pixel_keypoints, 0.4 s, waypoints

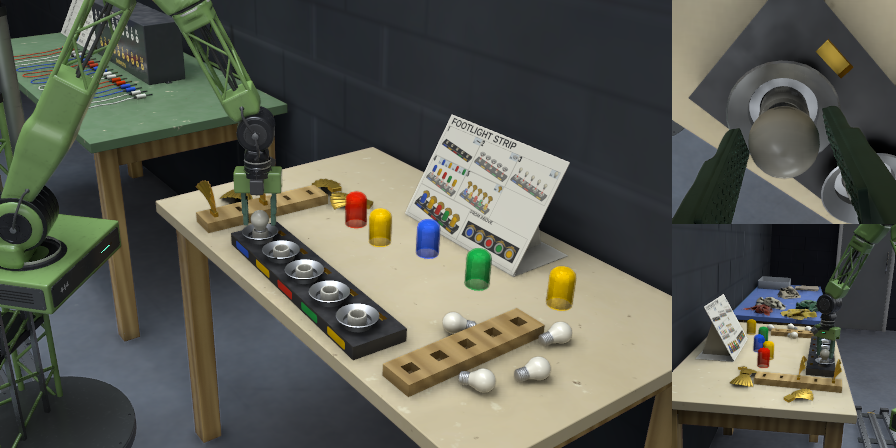R -186 -4 2001, -1 90 44, 100 1 0, 55. Base. Camera 959, 0 -90 -44

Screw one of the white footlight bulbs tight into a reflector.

R422429500409500493438492507 B500500500
